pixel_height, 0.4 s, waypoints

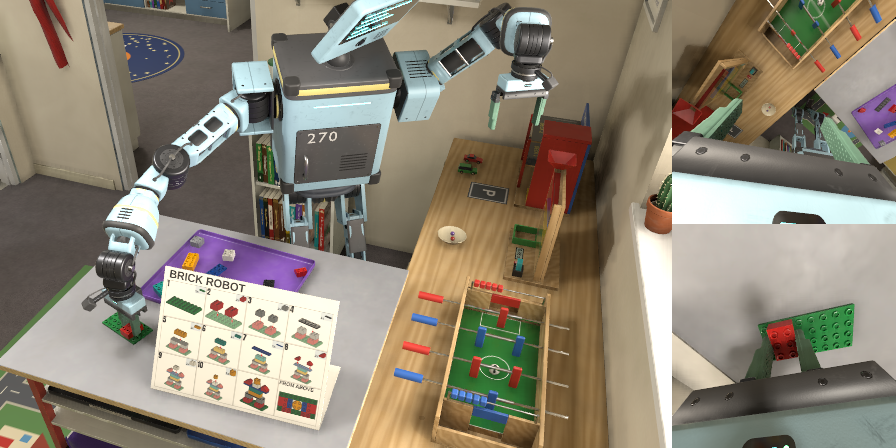R -505 1148 1105, 0 100 0, -81 0 58, 30. L 463 663 1365, 0 100 0, -97 0 -24, 110. Base. Camera 1175, 1 59 81, 100 -3 0

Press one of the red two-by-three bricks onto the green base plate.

R131326026500500500470 L513121512 B500500500
